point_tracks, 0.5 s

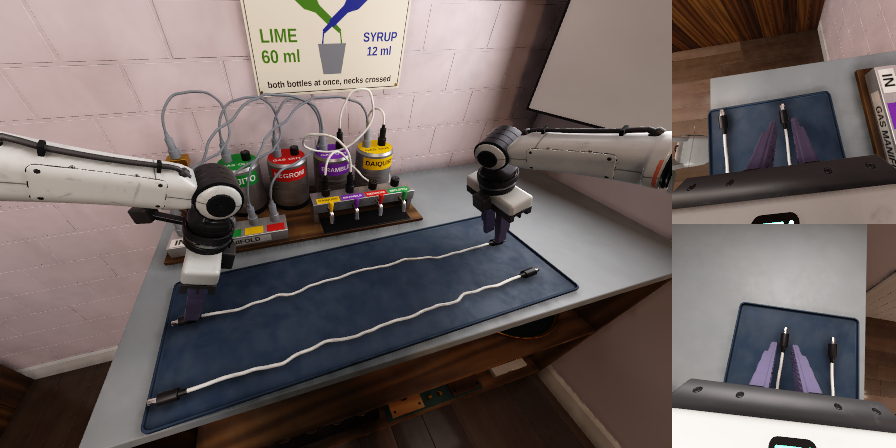R 400 21 621, 41 62 67, 28 62 -74, 27. L -269 154 465, -41 77 50, -28 -62 73, 27. Base. Camera 471, 0 -76 -65
0: (495.0, 199.0, 0.540)
1: (486.7, 225.7, 0.638)
2: (500.7, 237.6, 0.604)
10: (201.7, 260.5, 0.406)
11: (194.8, 294.1, 0.482)
12: (191.1, 315.5, 0.448)
base: (0.000, 0.000, 0.000)

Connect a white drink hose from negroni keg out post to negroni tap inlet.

0: (497.7, 206.7, 0.560)
1: (489.2, 231.3, 0.658)
2: (503.0, 243.2, 0.624)
10: (194.6, 272.8, 0.416)
11: (189.2, 303.3, 0.494)
12: (184.8, 325.0, 0.459)
